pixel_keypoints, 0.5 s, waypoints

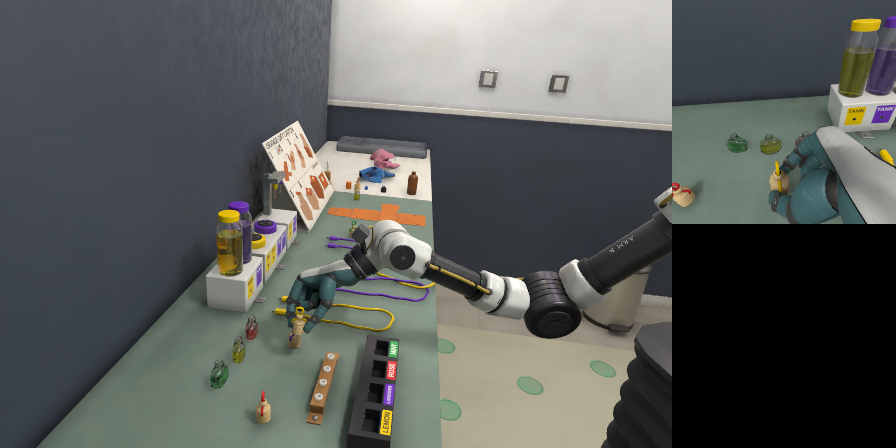R -63 182 877, -34 91 -25, -88 -21 42, 6, tips 15 34 124, 16 65 125, 6 45 63, -10 42 56, -22 41 51. Base. Camera 573, 5 -93 -37

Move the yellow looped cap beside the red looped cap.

R469599394442701398434693400t502516495i502484495m500500500r500500500l501499500 B500500500
